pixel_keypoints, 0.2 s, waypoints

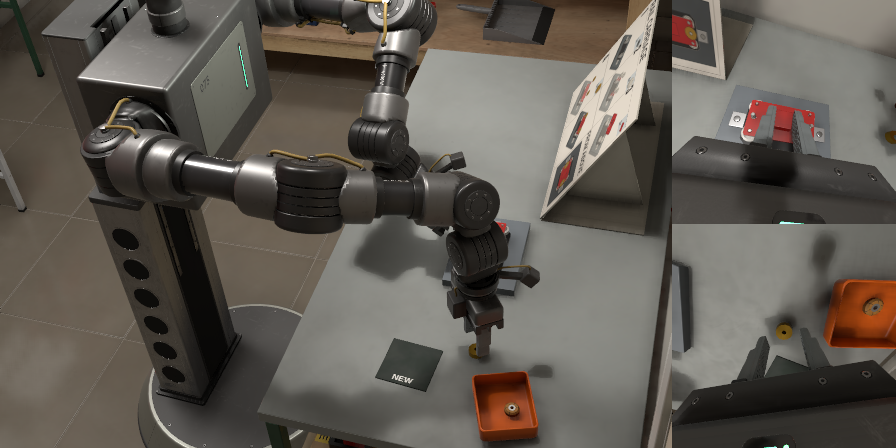R 233 187 1566, 10 73 68, 27 63 -72, 44. L 274 15 1718, 81 55 19, -30 68 -67, 23. Base. Camera 1268, -10 -73 -68

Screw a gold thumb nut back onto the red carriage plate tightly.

R638602506630653506645695506 L597455500645526498652495502 B501500499
